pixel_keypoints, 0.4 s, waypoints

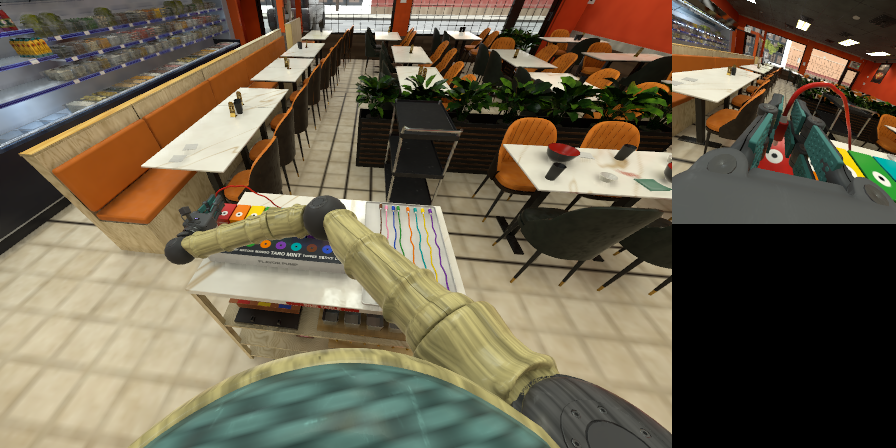R -453 -81 890, 12 -71 69, 99 9 -7, 14. Base. Head -11 46. Camera 1685, 0 -70 -72

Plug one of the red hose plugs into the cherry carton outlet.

R364500502378467502383467503 B500500500
